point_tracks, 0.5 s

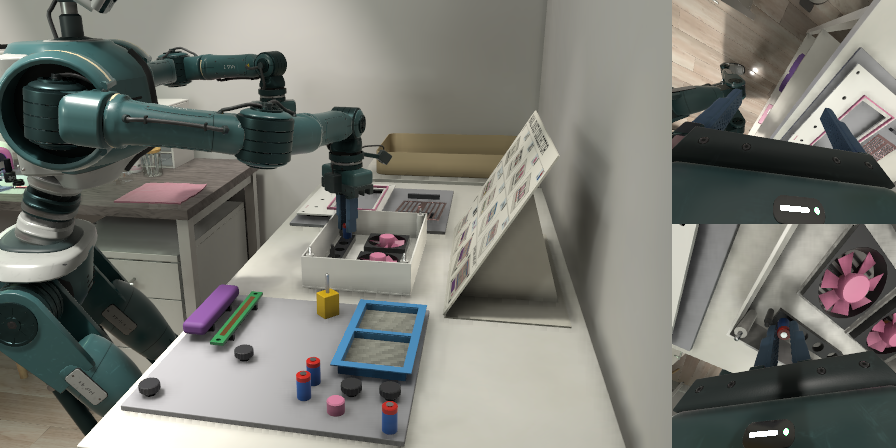R 23 2 1293, 2 95 32, 60 25 -76, 16. L -153 -189 1600, 2 95 31, 99 -5 9, 110. Base. Camera 462, -2 -95 -32
0: (345.6, 166.5, 1.255)
1: (340.8, 221.5, 1.307)
2: (351.7, 226.0, 1.279)
10: (271.9, 100.3, 1.562)
11: (300.2, 147.2, 1.605)
12: (248.6, 149.3, 1.594)
base: (0.000, 0.000, 0.000)

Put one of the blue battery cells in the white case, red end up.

0: (345.6, 170.7, 1.257)
1: (343.3, 226.4, 1.304)
2: (349.3, 229.0, 1.288)
